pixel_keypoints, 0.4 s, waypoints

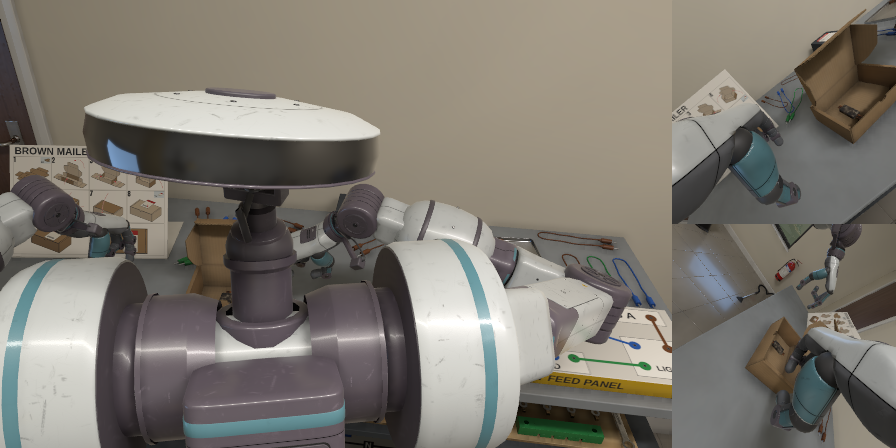R -75 115 1190, -4 59 81, -100 -7 1, 20, tips 24 30 133, 26 86 135, 9 54 93. L -484 96 1162, -2 85 53, -27 50 -82, 49, tips 21 -10 153, 21 -105 155, 9 -54 93. Base. Camera 1711, 3 -85 -53

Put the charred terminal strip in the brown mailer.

R527517537537570524517562534t500500500i500500500m500500500 L270494500270578498291549502t500500500i500500500m500500500 B500500500
